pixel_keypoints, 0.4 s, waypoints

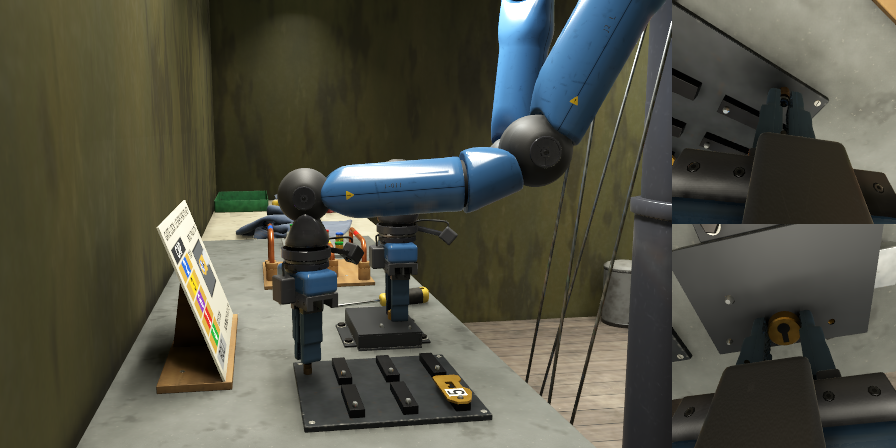R 105 149 1145, 1 99 15, -13 -15 98, 31. L -40 182 945, 1 99 15, -50 -12 86, 9. Base. Camera 356, -1 -99 -14

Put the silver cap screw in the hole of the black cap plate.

R561526500564636495556621505 L469566500468685496475691504 B500500500
